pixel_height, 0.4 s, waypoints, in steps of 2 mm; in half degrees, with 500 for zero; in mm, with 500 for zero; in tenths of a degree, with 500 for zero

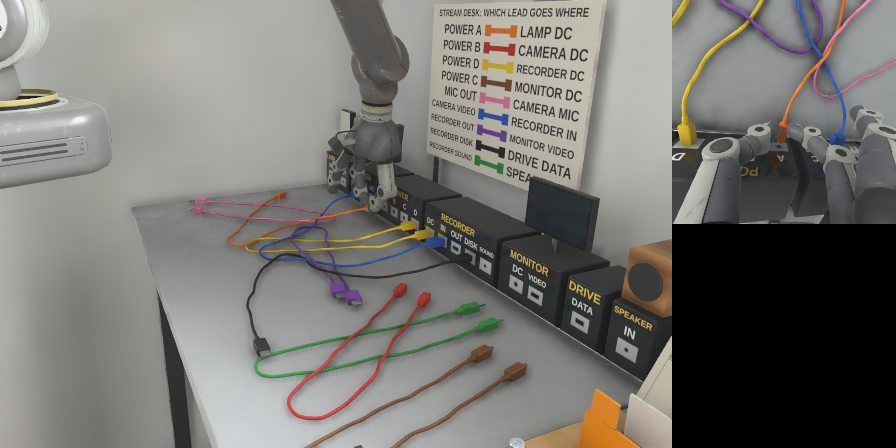R 68 355 1128, -4 99 16, -52 -16 84, 7, tips 0 -17 175, 30 95 176, 0 13 177, -30 95 176. Base. Camera 1267, 0 34 94, 100 0 0

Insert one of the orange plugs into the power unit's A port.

R372199456500501499493t500516493i500500500m500477489r500500500 B500500500
